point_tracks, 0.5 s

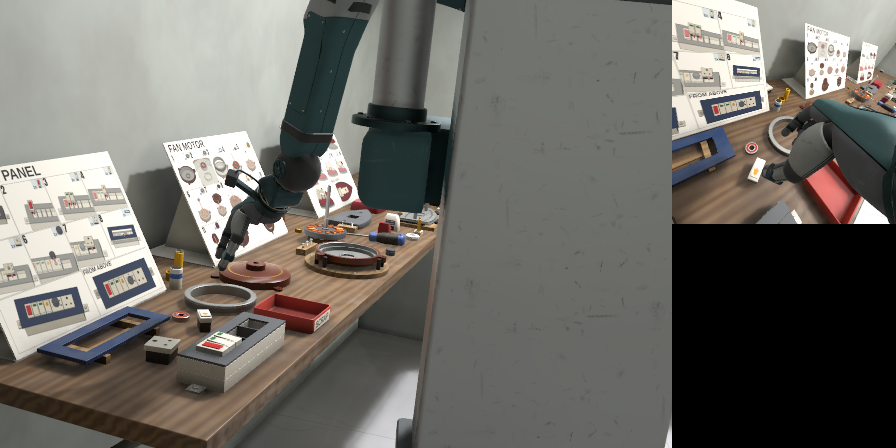R -199 58 1354, -49 87 10, -22 -23 95, 36, tips 15 12 124, 15 82 126, 6 43 74. Base. Camera 504, 10 -97 -22
0: (253.9, 196.5, 1.342)
1: (222.6, 260.6, 1.328)
2: (220.1, 251.9, 1.381)
3: (0.015, 0.012, 0.124)
4: (0.015, 0.082, 0.126)
5: (0.006, 0.043, 0.074)
base: (0.000, 0.000, 0.000)

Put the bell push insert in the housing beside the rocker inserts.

0: (251.7, 210.3, 1.345)
1: (220.5, 274.5, 1.331)
2: (218.1, 265.2, 1.384)
